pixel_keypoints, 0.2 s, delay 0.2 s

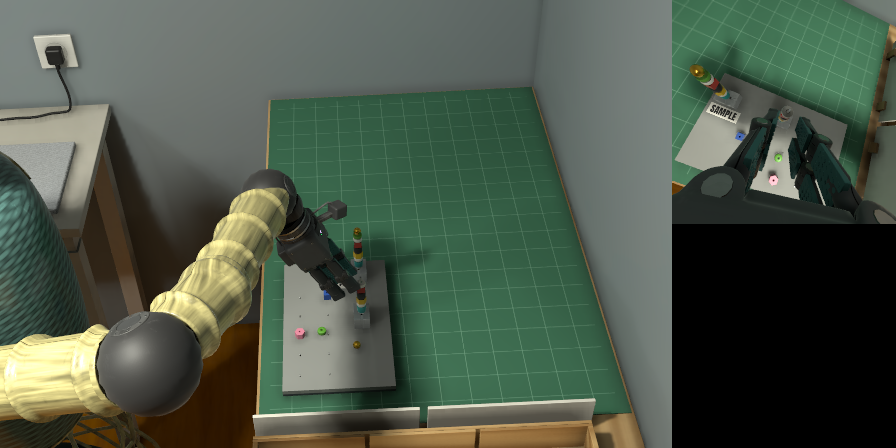R 9 95 1662, 49 60 63, 14 66 -74, 25. Camera 1315, -4 -74 -67

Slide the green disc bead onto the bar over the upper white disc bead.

R435568519485601510487629511
